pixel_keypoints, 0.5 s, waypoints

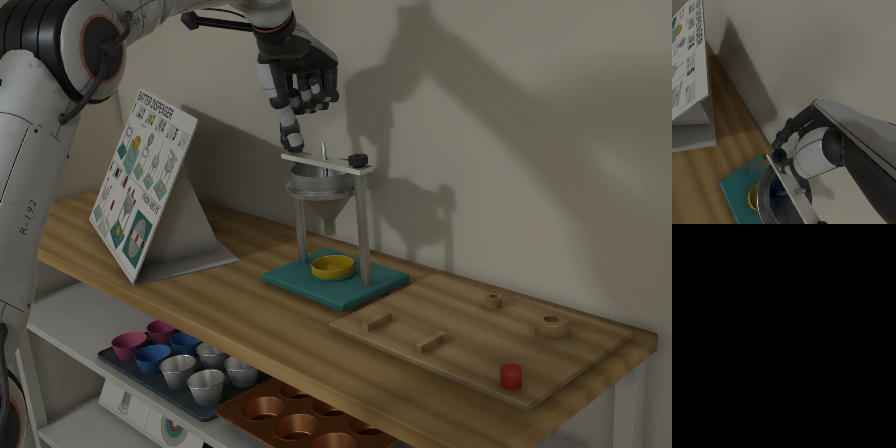R -71 -141 1346, 8 94 33, 29 -34 89, 1, tips 6 50 177, 37 81 179, 10 63 100, -14 58 89, -31 58 80. Camera 539, -8 -94 -33

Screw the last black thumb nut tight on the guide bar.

R447258500454371502457367499t518511495i489489494m500500500r500500500l500500500
